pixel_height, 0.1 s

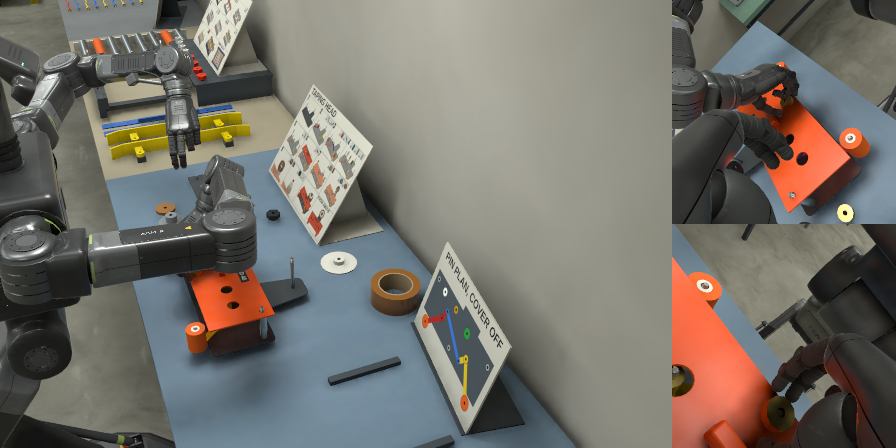R -304 950 1220, 0 100 0, -72 0 -70, 39, tips 15 19 124, 24 73 125, 6 73 126, -10 40 66, -22 39 59. L -371 800 1465, 0 100 0, -21 0 98, 56, tips 15 -12 124, 24 -82 125, 6 -83 125, -10 -40 66, -22 -40 59. Base. Camera 1063, 0 56 83, 100 -1 0

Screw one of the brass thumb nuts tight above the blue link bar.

R196268113500500500491t500504500i500495500m500494500r500500500l500500500 L179156263500500500499t499500500i500500500m500500500r500501499l500500500 B500500500
